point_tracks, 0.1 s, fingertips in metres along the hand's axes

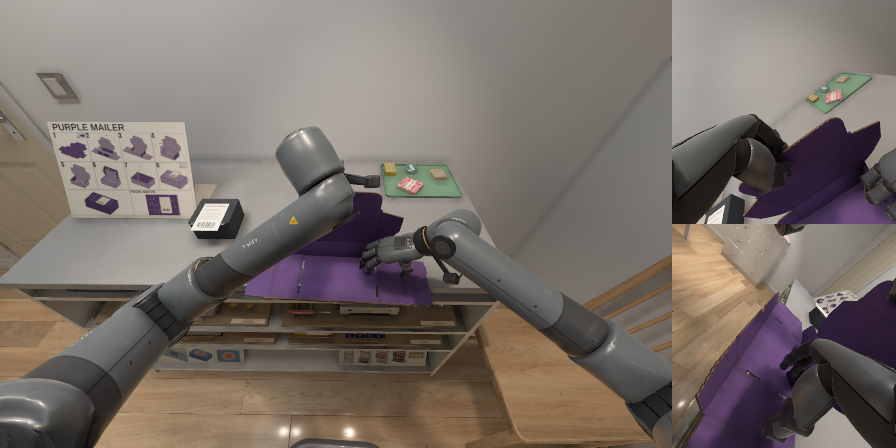R 128 121 660, -3 59 81, -98 -17 8, 73, tips 17 1 124, 28 91 125, 6 91 124, -17 91 121. L -3 -54 562, 5 59 80, -7 80 -59, 0, tips 18 -46 120, 25 -60 123, 6 -59 124, -14 -60 122. Base. Camera 1450, 0 -70 -71
0: (395.4, 245.9, 0.563)
1: (403.1, 273.3, 0.656)
2: (367.0, 266.7, 0.663)
3 thumb: (0.017, 0.001, 0.124)
4 index: (0.028, 0.091, 0.125)
5 middle: (0.006, 0.091, 0.124)
6 ring: (-0.017, 0.091, 0.121)
10: (330.1, 153.9, 0.466)
11: (333.2, 201.8, 0.556)
12: (333.9, 195.0, 0.568)
13 thumb: (0.018, -0.046, 0.120)
14 index: (0.025, -0.060, 0.123)
15 middle: (0.006, -0.059, 0.124)
16 ring: (-0.014, -0.060, 0.122)
base: (0.000, 0.000, 0.000)

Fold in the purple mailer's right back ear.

0: (397.3, 244.2, 0.553)
1: (400.5, 268.7, 0.652)
2: (370.2, 263.6, 0.656)
3 thumb: (0.017, 0.016, 0.124)
4 index: (0.027, 0.083, 0.125)
5 middle: (0.006, 0.087, 0.124)
6 ring: (-0.017, 0.087, 0.121)
10: (330.3, 156.4, 0.472)
11: (333.2, 203.8, 0.561)
12: (333.9, 196.9, 0.574)
13 thumb: (0.021, -0.060, 0.113)
14 index: (0.024, -0.052, 0.121)
15 middle: (0.006, -0.051, 0.121)
16 ring: (-0.014, -0.058, 0.121)
